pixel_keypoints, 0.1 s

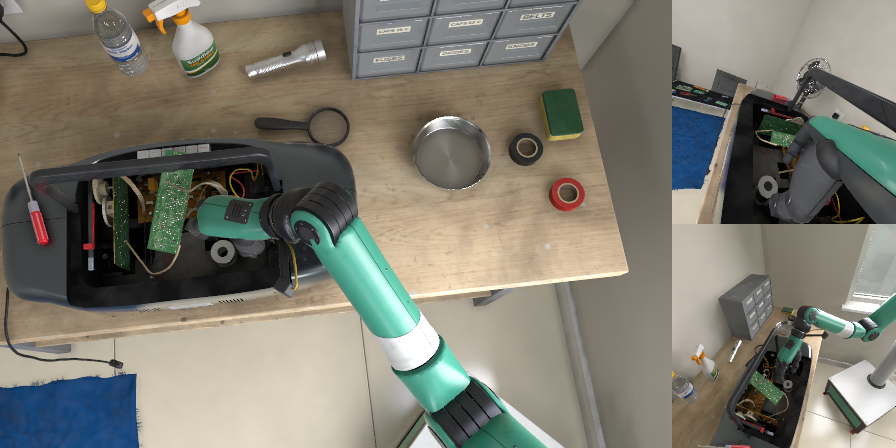R -184 28 1004, -20 29 94, -92 -38 -8, 34, tips 21 21 153, 22 95 154, 9 55 93. Camera 1122, 0 -26 -97

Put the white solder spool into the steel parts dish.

R390502538404542534372523534t499499500m500500500
